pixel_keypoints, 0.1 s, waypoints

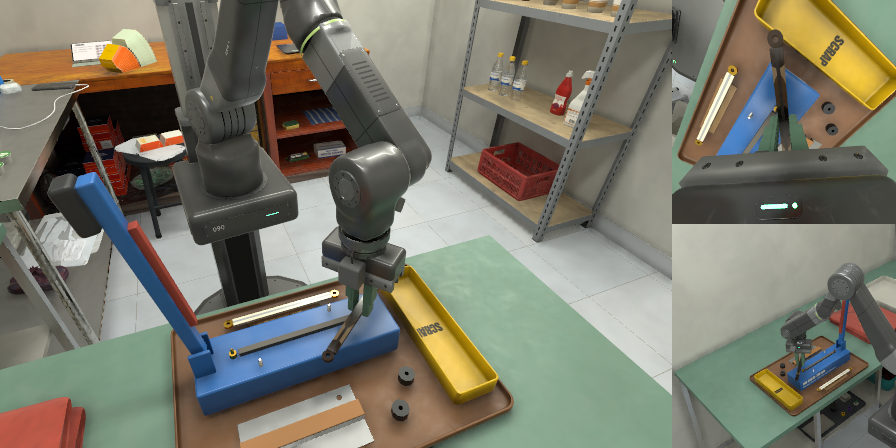R 39 126 605, 0 81 59, 87 29 -40, 14. Base. Camera 573, -1 -80 -59

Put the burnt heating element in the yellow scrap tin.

R599514539581602521597598552 B500500500
